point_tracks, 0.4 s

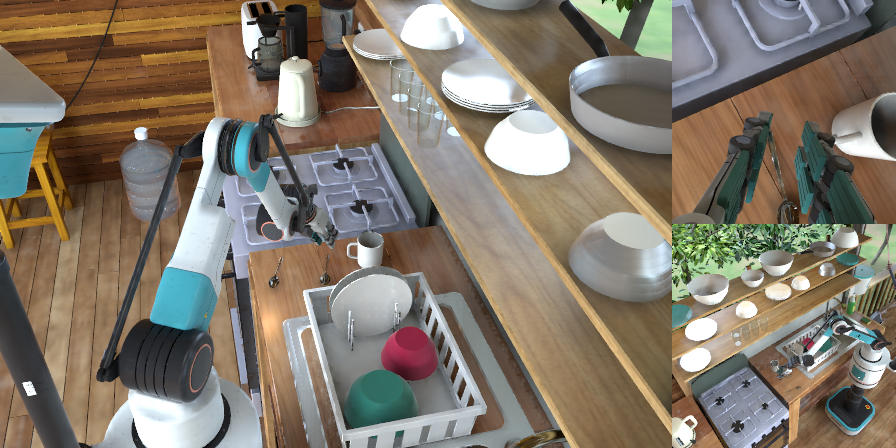R -29 38 1945, 33 42 85, 87 21 -44, 32. Camera 1334, 0 -78 -62
0: (309.9, 218.4, 1.844)
1: (317.0, 234.3, 1.956)
2: (332.6, 238.1, 1.934)

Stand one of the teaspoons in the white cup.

0: (316.9, 220.1, 1.857)
1: (315.2, 239.9, 1.965)
2: (332.5, 241.7, 1.954)
